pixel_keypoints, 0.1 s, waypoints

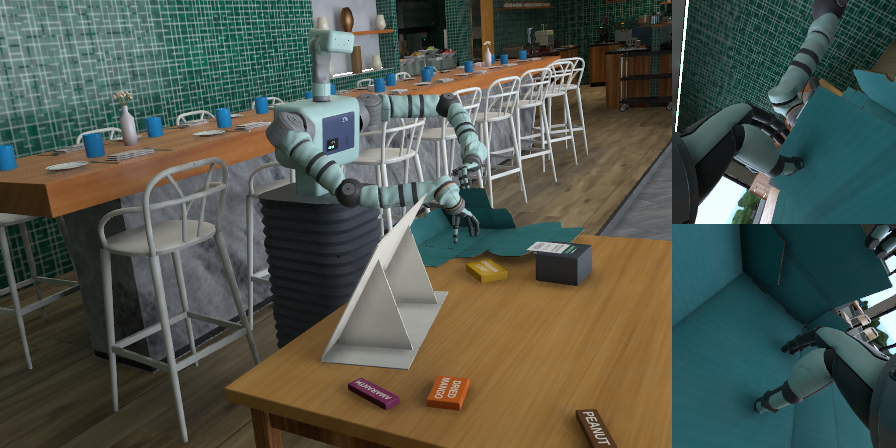R 411 41 2104, 10 96 26, 76 -24 60, 75, tips 12 -2 105, 17 81 106, 4 90 105. L 433 -113 2158, 5 92 -39, 50 32 81, 29, tips 12 -19 105, 18 -61 105, 3 -61 105. Base. Camera 642, -10 -96 -26

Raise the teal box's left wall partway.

R624469501618528503634519499t501510501i500494501m499495502 L623403493630455492625450496t500499500i500500500 B500500500
